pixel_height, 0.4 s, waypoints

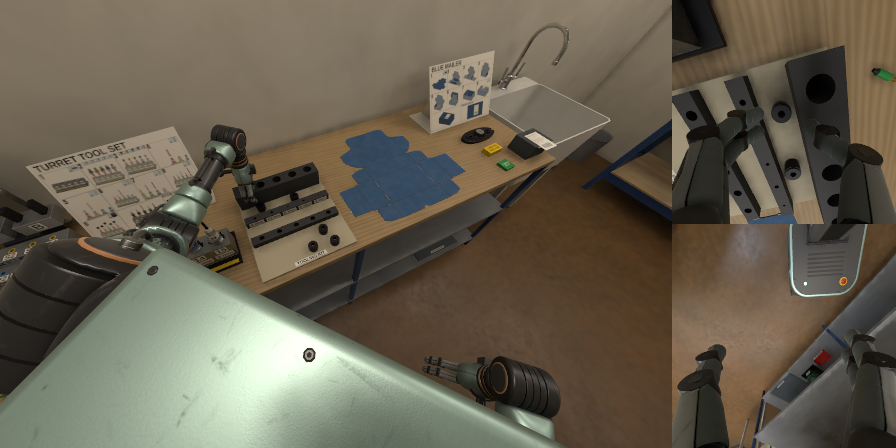R 308 690 -18, 0 100 1, -91 0 42, 126, tips 0 -75 146, 12 74 147, -12 74 147. L -312 630 548, -5 100 2, -15 -3 99, 44, tips 0 31 145, 12 -30 147, -12 -30 147. Base. Head 24 57. Camera 737, 0 84 55, 100 0 0

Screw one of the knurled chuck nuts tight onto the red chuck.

R456379047499500500500t500500500i500500500m500500500 L254194099498499495501t500501500i500500500m500500500 B500500500 E500500
